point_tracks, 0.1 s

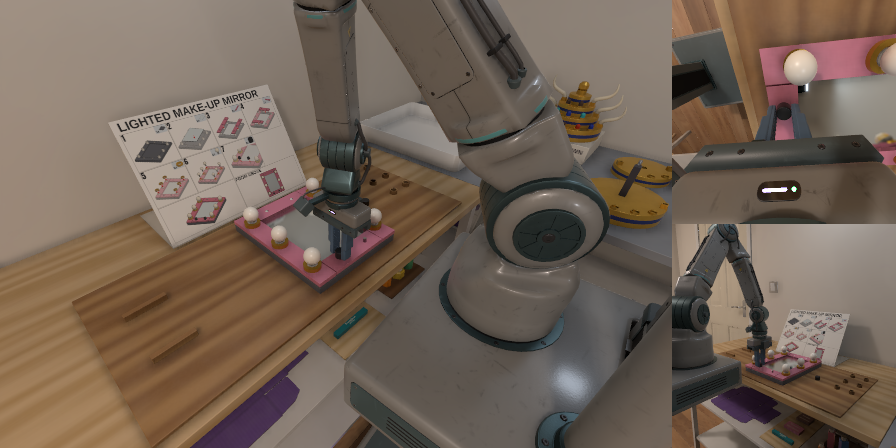R 9 54 728, -1 81 59, -71 -42 56, 21. Base. Camera 534, 0 -81 -59
0: (340.4, 199.8, 0.657)
1: (346.7, 253.6, 0.716)
2: (332.4, 244.5, 0.739)
base: (0.000, 0.000, 0.000)

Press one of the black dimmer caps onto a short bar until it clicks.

0: (340.4, 202.1, 0.661)
1: (342.9, 253.1, 0.726)
2: (335.9, 248.6, 0.737)
